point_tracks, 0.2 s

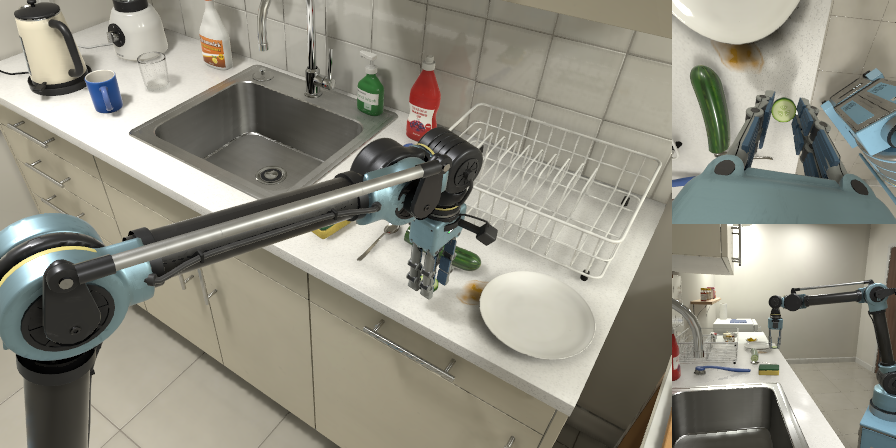R 166 94 990, 1 75 66, -70 48 -53, 34. Camera 793, 0 -75 -66
0: (436.1, 225.6, 0.910)
1: (437.5, 268.0, 1.004)
2: (418.9, 284.0, 0.975)

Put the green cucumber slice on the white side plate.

0: (463.0, 226.9, 0.907)
1: (461.5, 269.7, 1.000)
2: (444.3, 285.1, 0.972)
